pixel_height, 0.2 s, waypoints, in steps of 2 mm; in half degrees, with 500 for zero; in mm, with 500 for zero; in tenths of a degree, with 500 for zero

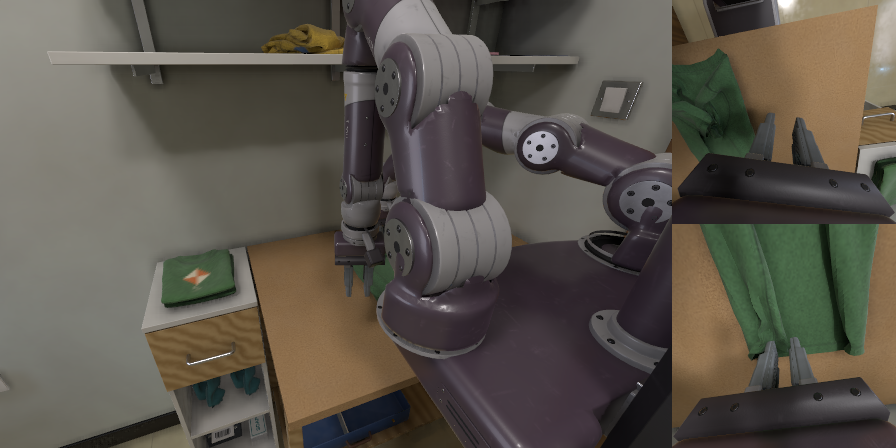R 145 497 844, 0 100 0, -93 0 -36, 19. L 44 411 509, 0 100 0, -100 0 -1, 27. Base. Camera 1322, 0 46 89, 100 0 0

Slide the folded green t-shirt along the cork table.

R389231436500484500500 L357287456500501500500 B500500500
